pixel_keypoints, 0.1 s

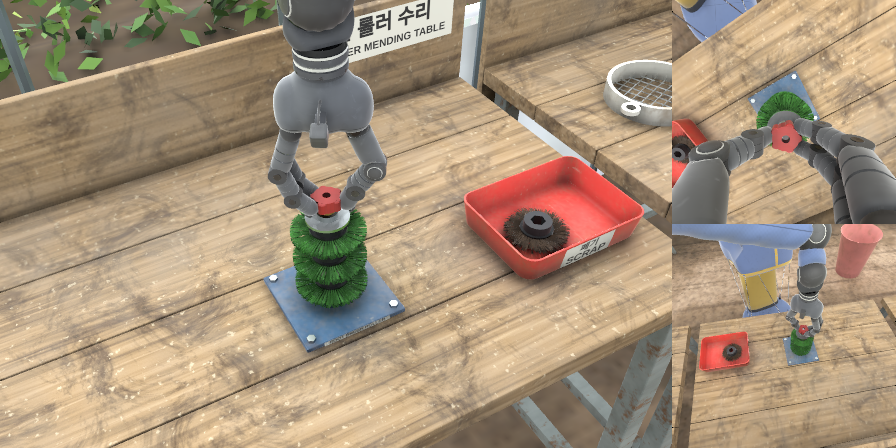R -10 -36 879, 3 74 67, -99 -4 10, 23, tips 0 -24 176, 15 21 177, -15 22 178. Base. Camera 746, -4 -74 -67

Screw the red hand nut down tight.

R487333499501460496481451503t500513495i500492498m500490497 B500500500
